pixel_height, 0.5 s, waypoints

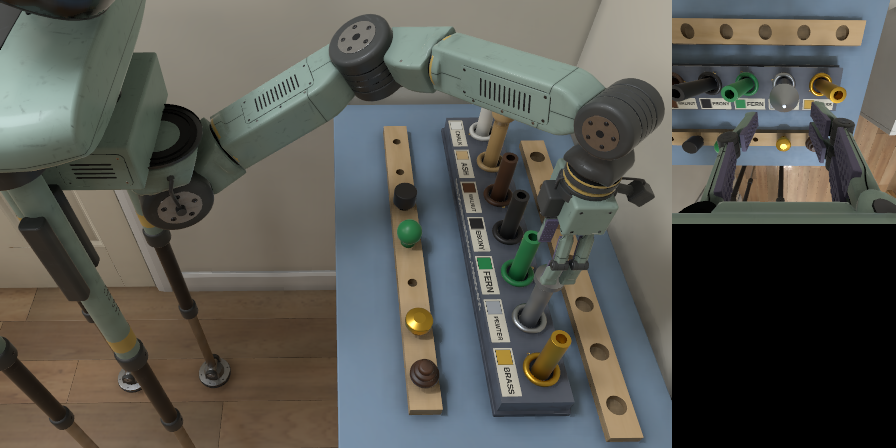R 304 667 480, 0 100 0, 2 0 -100, 61. Base. Camera 901, 0 78 62, 100 0 0

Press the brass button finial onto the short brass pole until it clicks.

R431296122500500501500 B500500500
